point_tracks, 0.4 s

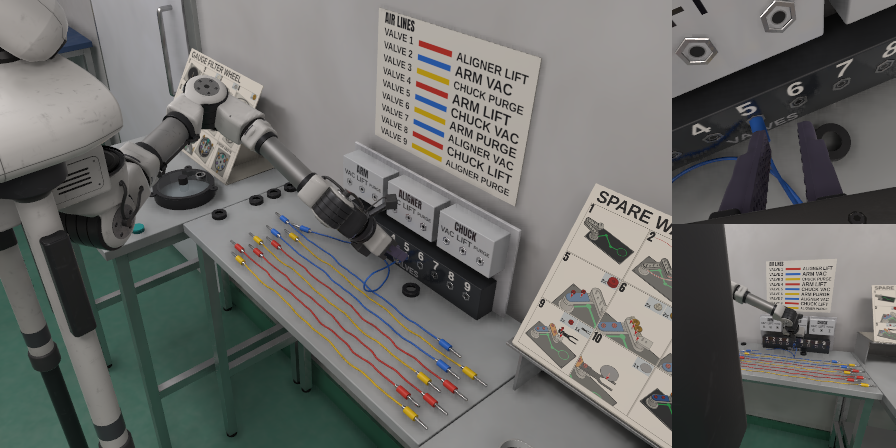R 136 61 1402, 63 41 66, 45 49 -74, 23. Camera 917, -1 -83 -55
0: (363.8, 228.7, 1.323)
1: (391.6, 245.7, 1.418)
2: (401.7, 255.9, 1.386)

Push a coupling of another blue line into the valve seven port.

0: (366.9, 235.7, 1.317)
1: (401.9, 258.4, 1.392)
2: (406.8, 270.3, 1.357)
